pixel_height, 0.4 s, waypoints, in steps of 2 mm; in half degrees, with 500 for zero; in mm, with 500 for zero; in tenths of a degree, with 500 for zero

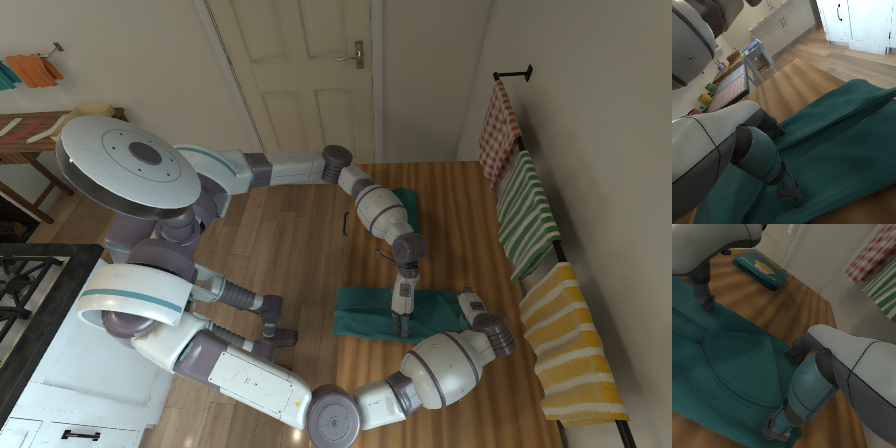R 288 1084 371, -1 100 2, 12 -2 99, 117, tips 22 -9 152, 30 127 154, 5 129 155. L 89 1082 399, 0 100 -2, 12 2 99, 102, tips 21 0 155, 30 -120 156, 6 -123 155. Base. Camera 1886, -10 81 58, 99 12 0

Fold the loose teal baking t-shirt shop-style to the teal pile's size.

R462316404500500500495t500504502i500500500m500498500 L399311405500500500492t501494501i500501501m500500500 B501500500
